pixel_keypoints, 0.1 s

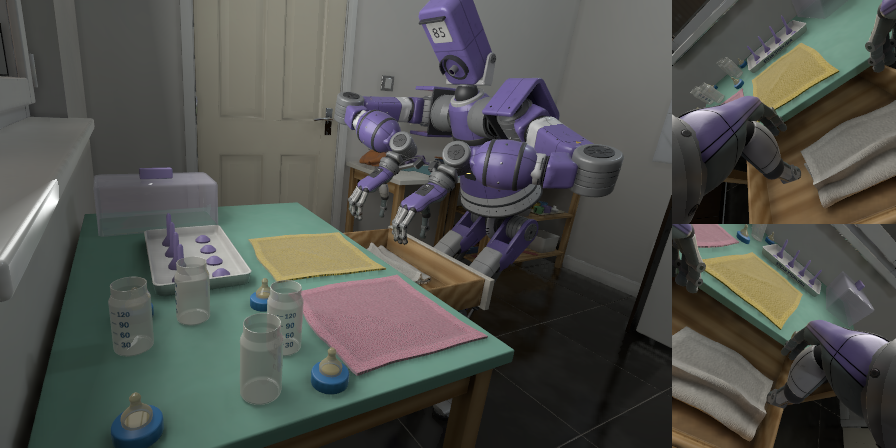R 103 -29 1173, -6 95 31, -88 10 -46, 64, tips 15 8 125, 21 87 126, 4 87 125, -13 87 122. L 191 28 1010, -6 95 31, 88 -10 46, 64, tips 15 -9 125, 21 -87 126, 4 -88 126, -13 -87 122. Base. Camera 1142, 7 -95 -30

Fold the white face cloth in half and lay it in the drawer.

R533437506541494505519499509t500503500i500496500m500495500r500495500 L573462507580525506557532510t500497500i500504500m500505500r500505500 B500500500
